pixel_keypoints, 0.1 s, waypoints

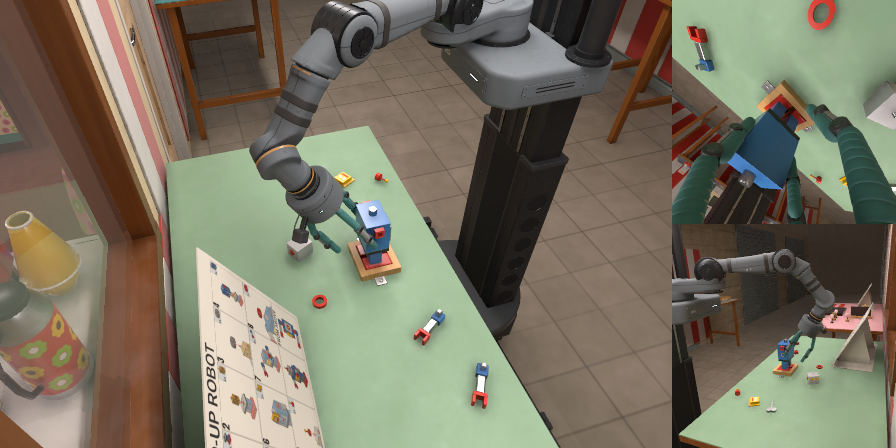R 44 26 1086, 51 50 70, -82 54 21, 89. Base. Camera 881, -3 -71 -71

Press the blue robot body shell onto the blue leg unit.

R490479508532509510506535503 B500500500
